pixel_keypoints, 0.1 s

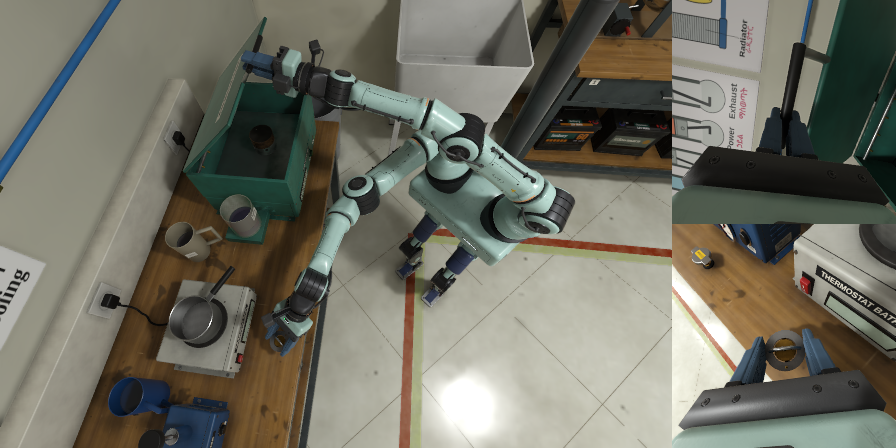R -154 316 894, -43 77 47, -72 -61 34, 51. L -202 -377 776, -95 -31 7, -7 42 91, 13. Camera 993, -6 -43 -90

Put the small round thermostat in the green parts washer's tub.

R454597480440656476427629474 L460278500413262491411250506
